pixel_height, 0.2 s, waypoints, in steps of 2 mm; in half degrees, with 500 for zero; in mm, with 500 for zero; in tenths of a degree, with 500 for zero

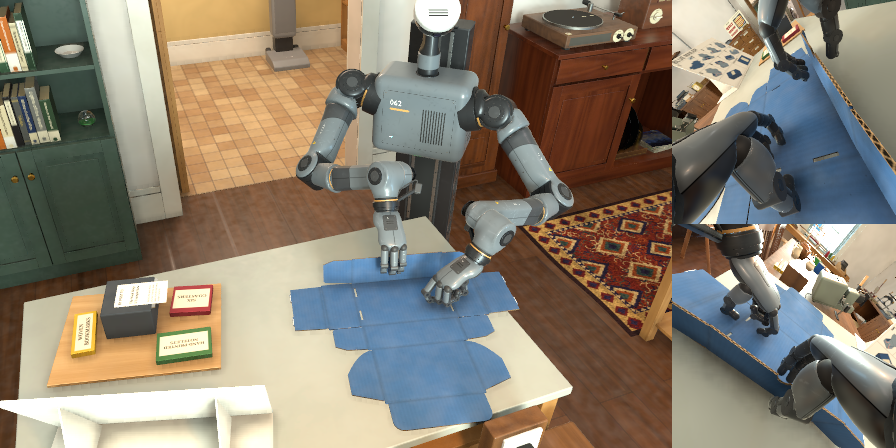R 153 972 1203, -2 100 7, 14 8 -99, 32, tips 17 23 124, 26 72 124, 6 71 125, -15 70 121. L 279 1027 1119, -1 100 -1, 89 1 45, 27, tips 17 -17 108, 27 -76 109, 6 -44 75, -13 -40 67. Base. Camera 1829, 1 58 81, 100 -1 0

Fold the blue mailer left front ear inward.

R389267421500500500493t500503500i500496500m500495500r501494500 L444303396501500499502t500501500i500496502m500500500r500500500 B500500500
